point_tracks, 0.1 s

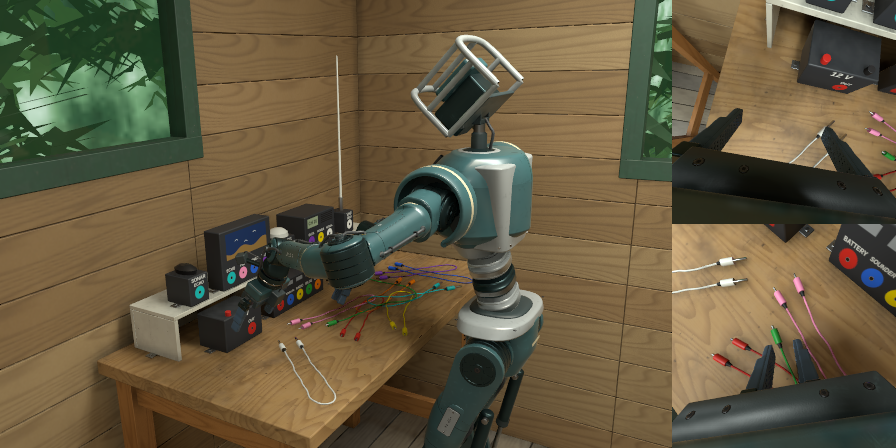R 8 215 1764, -42 91 2, -44 -23 87, 27. L -201 225 1477, -39 77 50, 55 -24 80, 110. Base. Camera 1559, -3 -97 -26
0: (355.2, 259.6, 1.762)
1: (341.4, 299.7, 1.744)
2: (334.2, 294.4, 1.785)
10: (268.7, 279.7, 1.417)
11: (269.2, 306.2, 1.529)
12: (233.9, 325.7, 1.425)
base: (0.000, 0.000, 0.000)

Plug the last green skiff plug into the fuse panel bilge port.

0: (351.1, 263.5, 1.742)
1: (338.6, 304.6, 1.720)
2: (330.0, 299.5, 1.758)
10: (268.7, 279.6, 1.417)
11: (269.2, 306.2, 1.529)
12: (234.0, 325.6, 1.425)
